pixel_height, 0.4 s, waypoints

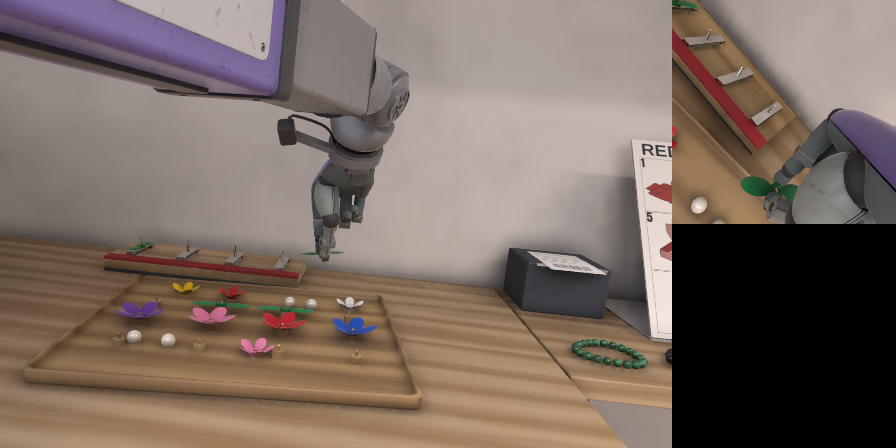R -3 146 689, 0 100 0, -20 1 98, 0, tips 16 38 121, 16 61 122, 7 32 73, -8 29 67, -17 31 59. Base. Camera 225, 1 16 99, 100 -9 0

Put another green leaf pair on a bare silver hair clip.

R308240079500464500500t502507498i501494499m500500500r500501498l501500501 B500500500
